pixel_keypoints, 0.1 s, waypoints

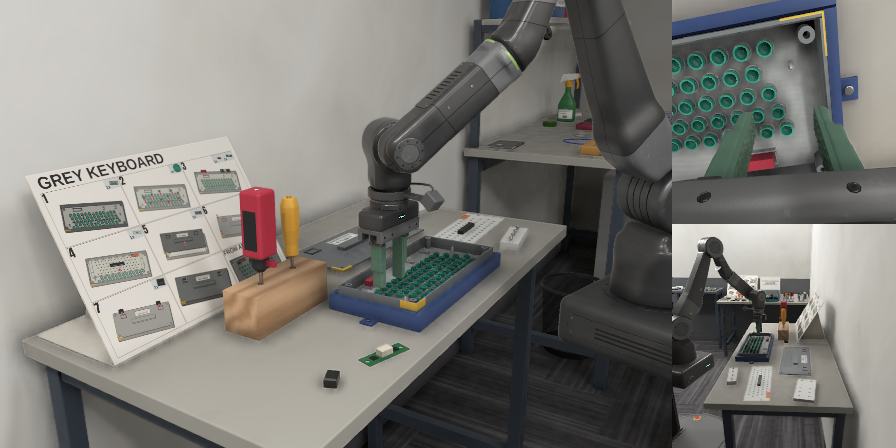R 90 86 1059, 2 96 29, -63 24 -74, 46. Base. Camera 448, -2 -96 -28

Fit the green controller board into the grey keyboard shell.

R558492422569594422548610427 B500500500
